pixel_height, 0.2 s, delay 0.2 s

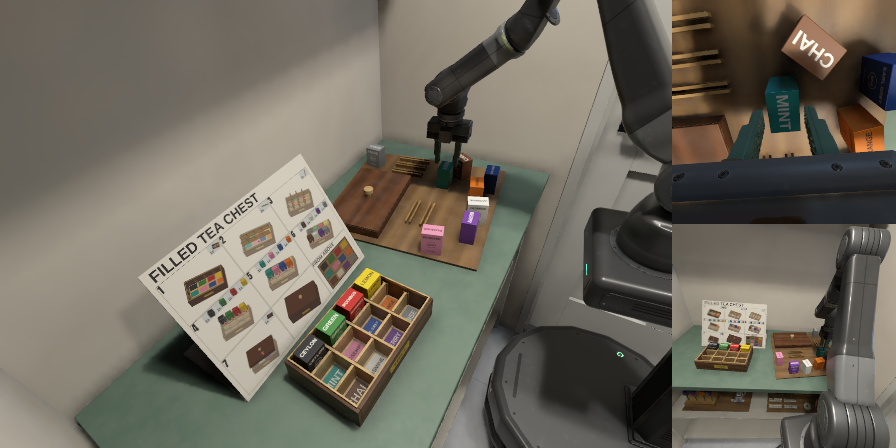R 258 574 933, 0 100 0, 88 0 -48, 41. Base. Camera 667, -7 64 77, 99 11 0

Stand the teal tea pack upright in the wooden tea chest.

R445164078500500500510 B500500500
